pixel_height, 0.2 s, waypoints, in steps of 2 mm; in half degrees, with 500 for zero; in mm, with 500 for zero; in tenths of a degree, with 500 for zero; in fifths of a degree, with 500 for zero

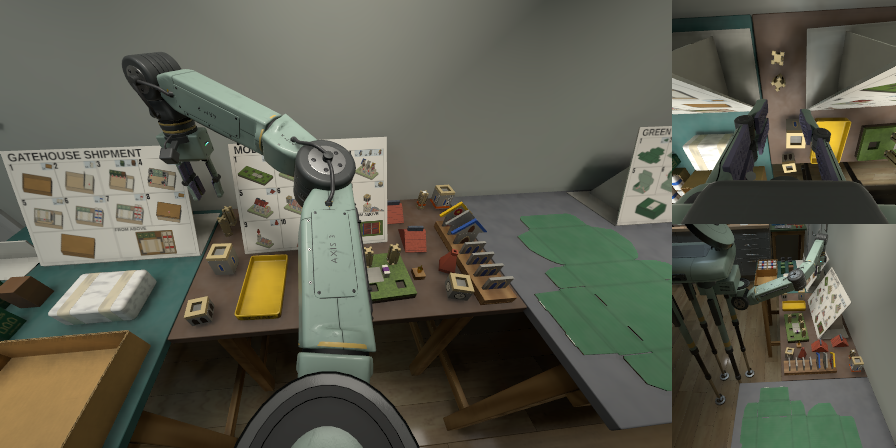R -327 325 480, 0 100 -1, 100 0 4, 40. Base. Head -5 43. Camera 1346, 0 68 73, 100 0 0

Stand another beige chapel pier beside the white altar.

R211186504501500500500 B500500500
